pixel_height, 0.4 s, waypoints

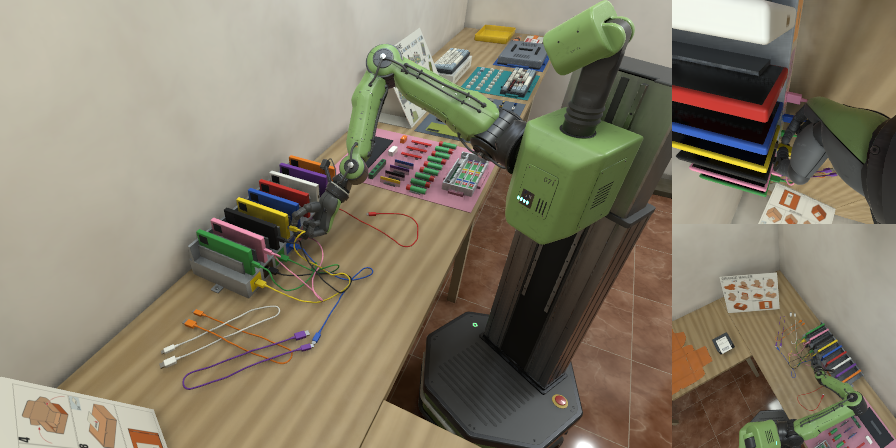R -129 700 847, -82 3 -57, 6 100 -4, 2, tips 18 33 107, 19 55 109, 7 45 62, -10 43 55. Base. Camera 789, -2 63 78, 100 2 0

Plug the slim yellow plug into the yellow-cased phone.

R292229087500500500499t501507496i501493495m500500500r500500500 B500500500
